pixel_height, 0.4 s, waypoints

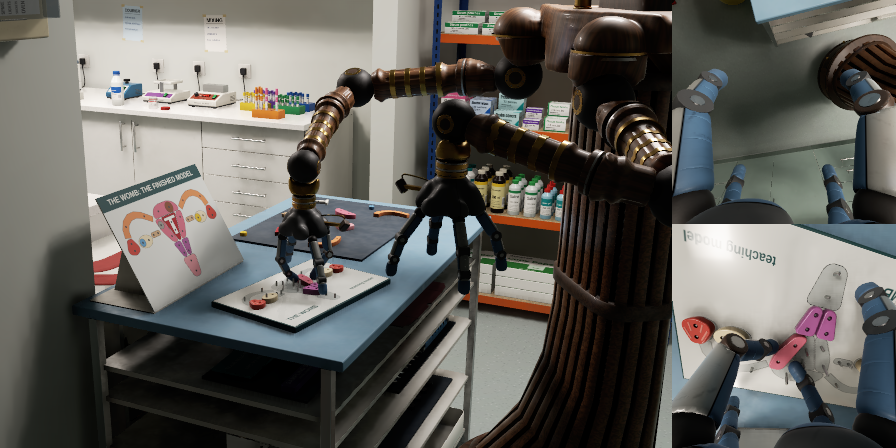R -74 734 2007, 0 100 0, -92 0 -39, 29, tips 0 -24 178, 126 0 172, -1 24 178, -126 0 173. L 221 540 1534, 0 100 0, -16 0 99, 195, tips 0 110 179, 110 0 179, 0 -110 179, -110 0 179. Base. Camera 774, 0 29 96, 100 -1 0

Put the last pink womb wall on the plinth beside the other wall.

R303256077500501500504t500499500i512500493m501503501r486500490 L446264234500498500500 B501500500
